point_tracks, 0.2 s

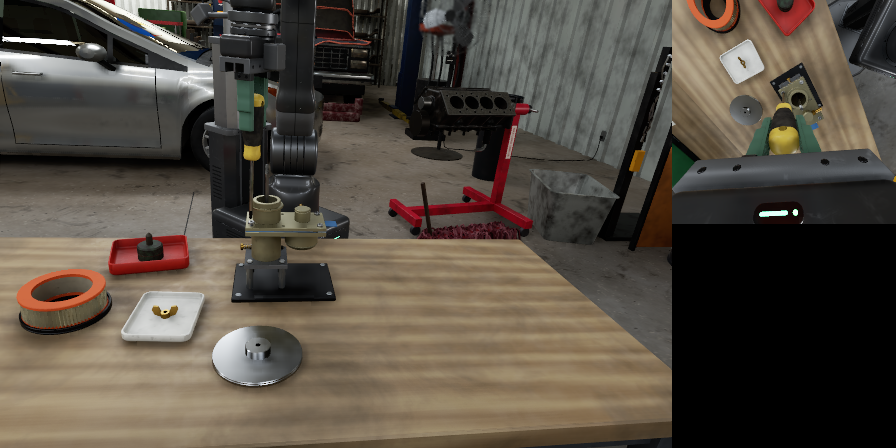R -127 -159 707, -7 92 39, 30 -35 89, 31. Base. Camera 439, 7 -92 -39
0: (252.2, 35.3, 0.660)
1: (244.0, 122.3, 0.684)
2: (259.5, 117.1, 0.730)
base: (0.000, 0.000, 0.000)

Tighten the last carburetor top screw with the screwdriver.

0: (252.2, 35.1, 0.662)
1: (252.2, 120.5, 0.699)
2: (251.5, 117.9, 0.717)
